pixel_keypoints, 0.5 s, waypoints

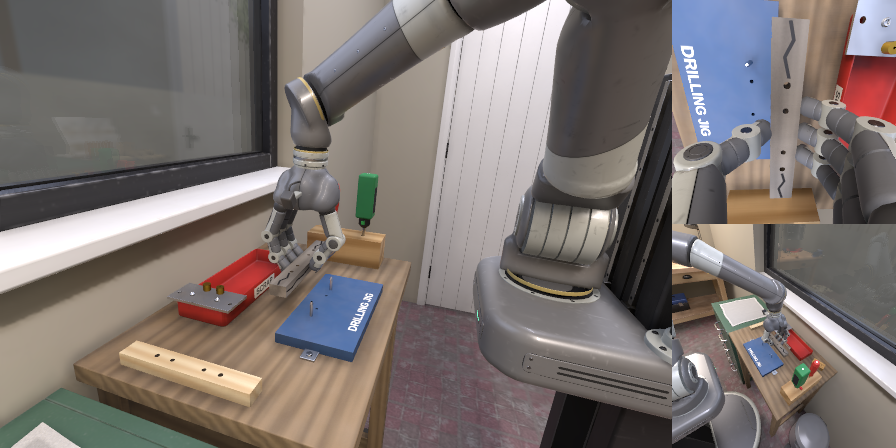R -61 63 648, -9 93 34, -94 -19 27, 24, tips 0 -24 175, 30 23 178, 0 23 177, -30 23 177. Camera 1200, 5 -95 -29

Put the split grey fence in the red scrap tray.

R416448584425530600412526592t500521491i500488496m500489497r500489497
